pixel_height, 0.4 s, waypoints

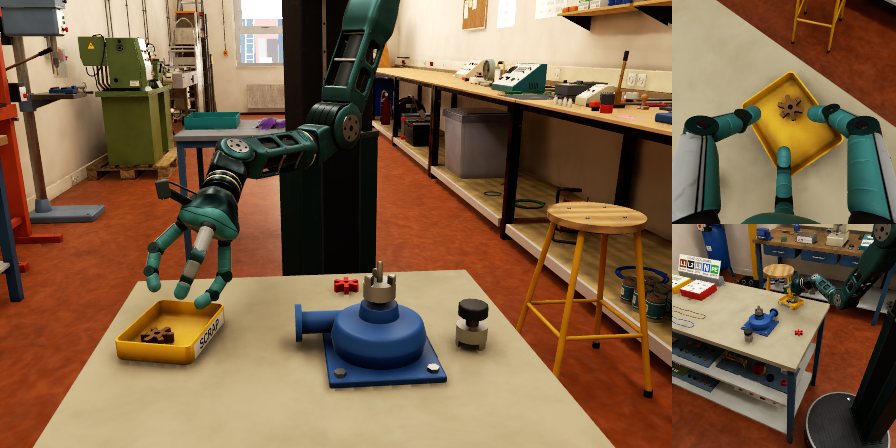R -227 330 772, -33 80 -51, -32 41 85, 63, tips 0 -39 152, 35 20 152, -34 20 152. Base. Camera 403, 0 29 96, 100 0 0

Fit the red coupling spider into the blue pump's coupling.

R264256093494487505499t500500500i499500500m500500500 B500500500
